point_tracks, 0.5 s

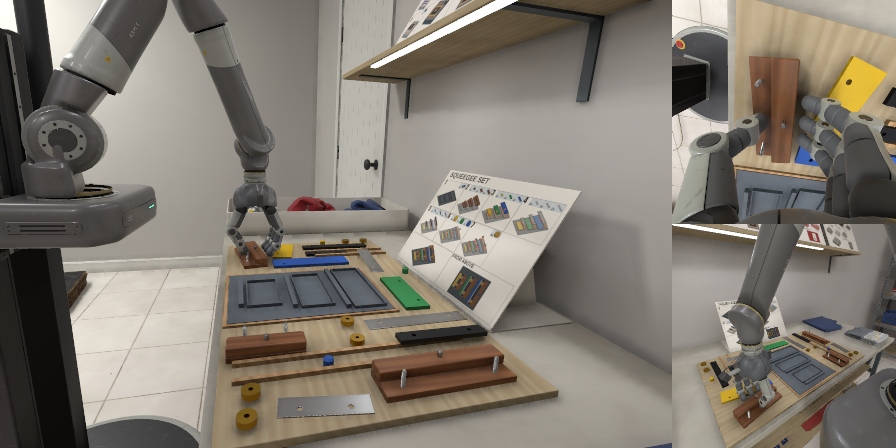R -219 61 989, -4 97 23, 91 -6 40, 42, tips 0 -33 176, 30 32 178, 0 32 178, -30 31 178. Base. Camera 341, 4 -97 -23
0: (254.3, 202.1, 0.962)
1: (243.4, 246.2, 0.977)
2: (266.1, 244.4, 1.002)
3: (0.000, -0.033, 0.176)
4: (0.030, 0.032, 0.178)
5: (0.000, 0.032, 0.178)
6: (-0.030, 0.031, 0.178)
base: (0.000, 0.000, 0.000)

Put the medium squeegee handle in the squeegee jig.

0: (254.2, 201.9, 0.961)
1: (245.5, 245.9, 0.979)
2: (264.0, 244.4, 0.999)
3: (0.000, -0.027, 0.176)
4: (0.030, 0.025, 0.178)
5: (0.000, 0.025, 0.178)
6: (-0.030, 0.025, 0.178)
